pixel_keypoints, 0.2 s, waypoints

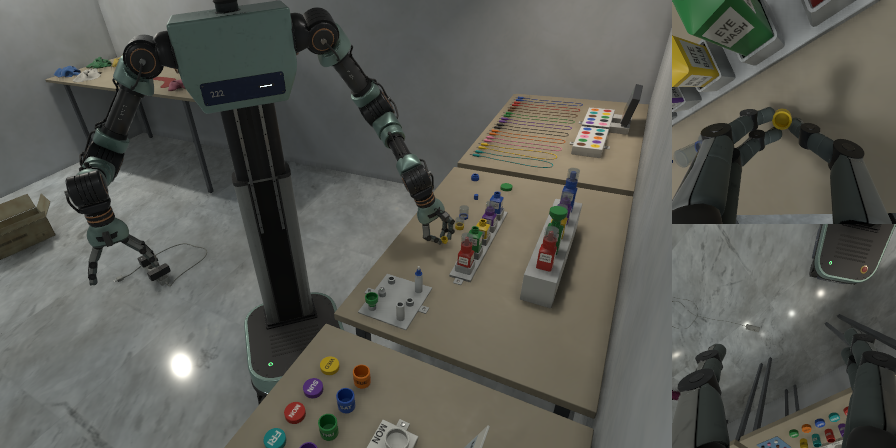R -534 115 1148, 9 83 55, 90 -31 31, 126, tips 0 -75 146, 12 74 147, -12 74 147. L 336 44 1445, 44 74 51, -79 59 -18, 9, tips 0 13 144, 12 -17 146, -12 -9 144. Base. Camera 897, -9 -83 -55

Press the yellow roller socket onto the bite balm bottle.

R271508500i500500500m500500500 L598474501604522500606516503t500494498i500510497m500499499 B500500500
